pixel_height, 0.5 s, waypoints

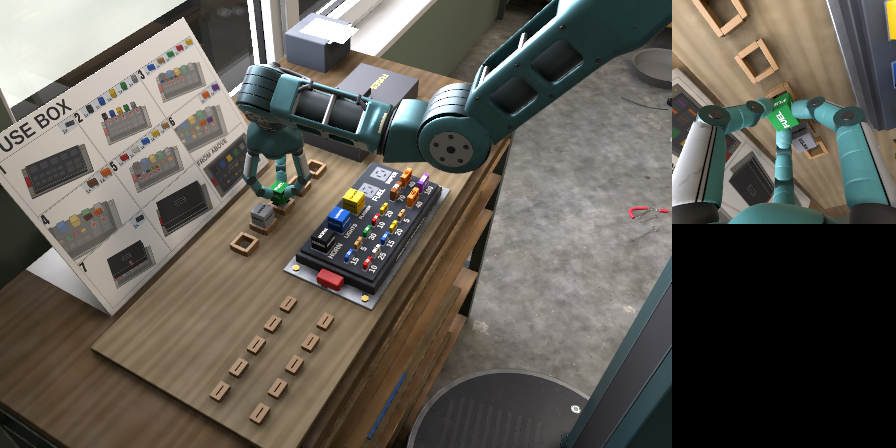R -102 692 778, 0 100 0, 0 0 -100, 25, tips 0 -22 152, 15 9 150, -20 11 152. Base. Camera 756, -1 71 70, 100 1 0

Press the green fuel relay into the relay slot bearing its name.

R320169097501500502485t500524488i479488487m529483482 B500500500
